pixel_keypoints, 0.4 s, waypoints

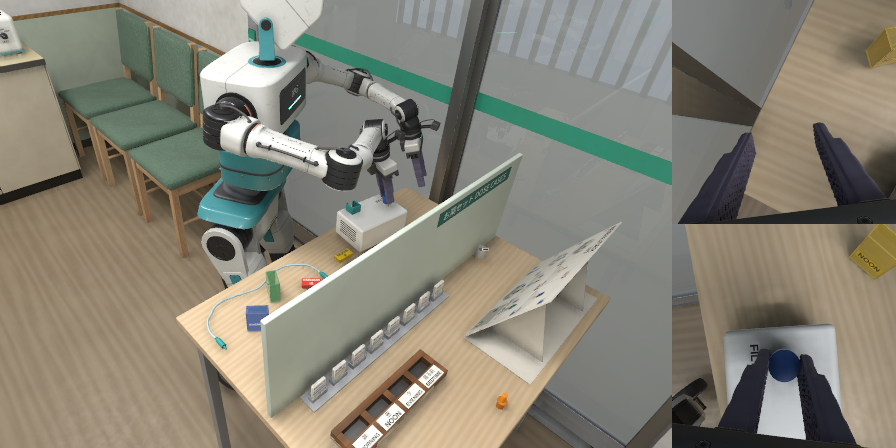R 167 -90 1500, 21 69 69, 42 57 -70, 29. L 305 -163 1632, 29 79 53, -21 60 -77, 60. Base. Camera 972, 5 -79 -62

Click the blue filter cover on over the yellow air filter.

R545419505546456502553466506 L578386499 B500500500
